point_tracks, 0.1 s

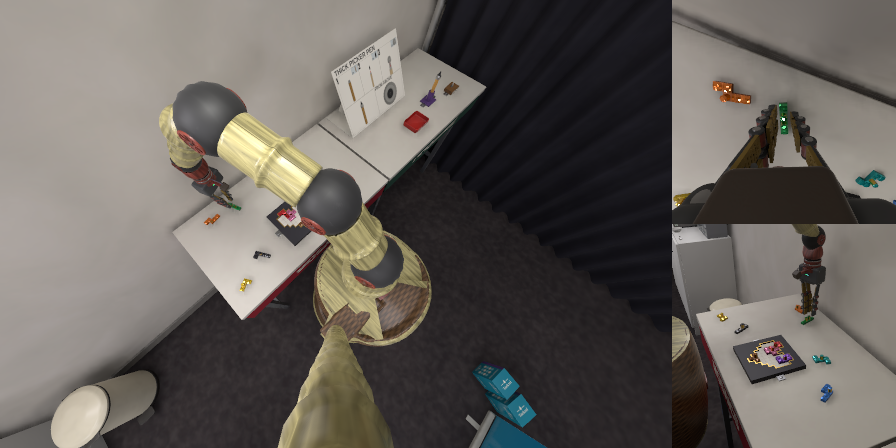R -459 -98 942, -1 37 93, 38 -86 34, 21. Camera 892, 1 -37 -93
0: (211.4, 184.5, 0.831)
1: (223.2, 203.6, 0.935)
2: (228.5, 195.6, 0.949)

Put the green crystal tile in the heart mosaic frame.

0: (212.1, 185.4, 0.834)
1: (223.5, 204.6, 0.938)
2: (229.2, 196.0, 0.953)
